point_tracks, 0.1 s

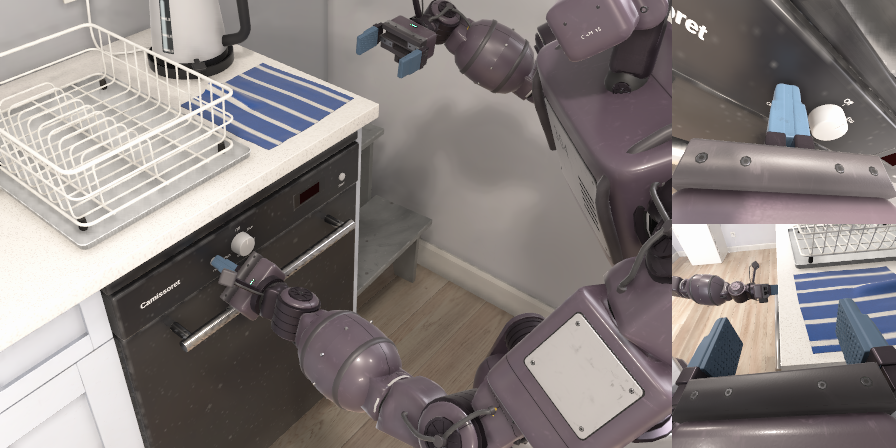R 88 -319 1352, -69 51 -52, -73 -52 45, 94. L -194 73 1236, -75 -41 51, 57 -80 20, 0. Camera 1607, 0 -78 -63
0: (421.6, 30.7, 1.415)
1: (405.1, 66.9, 1.327)
2: (359.5, 41.8, 1.378)
10: (271.5, 297.7, 1.174)
11: (225.8, 260.6, 1.238)
12: (218.8, 269.9, 1.234)

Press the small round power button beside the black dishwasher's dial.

0: (421.6, 30.7, 1.415)
1: (405.1, 66.9, 1.327)
2: (359.5, 41.9, 1.378)
10: (269.4, 296.2, 1.176)
11: (223.9, 259.2, 1.240)
12: (216.8, 268.8, 1.236)
